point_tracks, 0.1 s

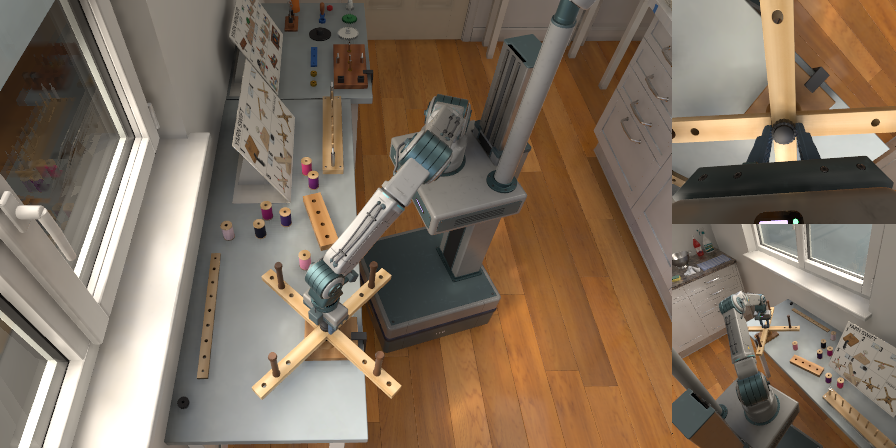R -26 259 1324, 0 61 79, 74 54 -41, 32. Base. Camera 2065, 0 -61 -79
0: (324.4, 300.6, 1.229)
1: (317.7, 317.2, 1.335)
2: (332.5, 329.6, 1.313)
base: (0.000, 0.000, 0.000)

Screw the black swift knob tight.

0: (324.4, 300.7, 1.229)
1: (322.3, 321.0, 1.329)
2: (327.9, 326.0, 1.320)
